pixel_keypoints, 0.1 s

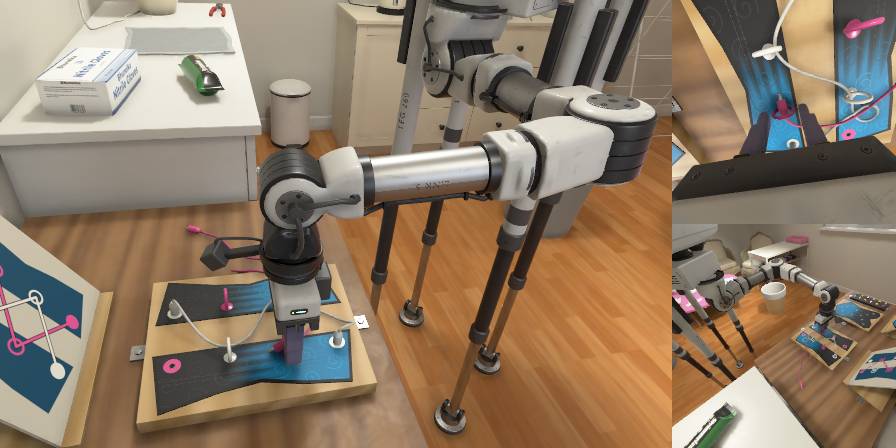R -59 147 589, -7 82 57, -23 -57 79, 41. Base. Camera 505, 6 -81 -58

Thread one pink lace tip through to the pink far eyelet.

R443567498 B500500500
